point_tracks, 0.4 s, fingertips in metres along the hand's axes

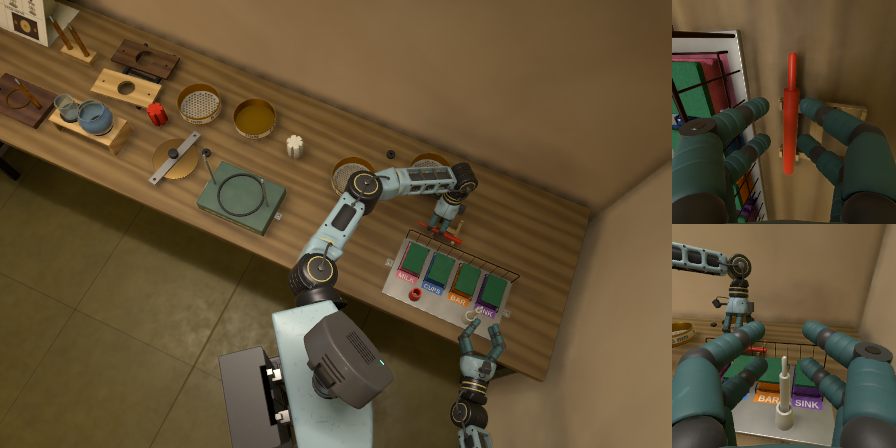R 380 266 1303, 27 -89 37, 96 26 -7, 30, tips 18 -23 131, 19 23 131, -19 23 131, -19 -23 131. L 315 4 1578, -16 59 79, 42 -68 60, 24, tips 19 20 131, 19 -20 131, -19 -20 131, -19 20 131. Base. Camera 2283, 4 -38 -93
0: (475.1, 373.3, 1.259)
1: (473.5, 323.9, 1.305)
2: (492.6, 329.3, 1.301)
3 thumb: (0.018, -0.023, 0.131)
4 index: (0.019, 0.023, 0.131)
5 middle: (-0.019, 0.023, 0.131)
6 ring: (-0.019, -0.023, 0.131)
10: (449.6, 200.2, 1.483)
11: (438.5, 219.5, 1.591)
12: (434.2, 229.2, 1.565)
13 thumb: (0.019, 0.020, 0.131)
14 index: (0.019, -0.020, 0.131)
15 middle: (-0.019, -0.020, 0.131)
16 ring: (-0.019, 0.020, 0.131)
base: (0.000, 0.000, 0.000)

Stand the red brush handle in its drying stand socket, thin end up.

0: (475.1, 373.3, 1.259)
1: (473.4, 323.9, 1.305)
2: (492.7, 329.3, 1.301)
4 index: (0.019, 0.024, 0.131)
6 ring: (-0.019, -0.024, 0.131)
10: (447.0, 203.9, 1.508)
11: (436.1, 223.2, 1.614)
12: (432.4, 231.6, 1.591)
13 thumb: (0.019, 0.019, 0.131)
14 index: (0.019, -0.019, 0.131)
15 middle: (-0.019, -0.018, 0.132)
16 ring: (-0.019, 0.019, 0.131)
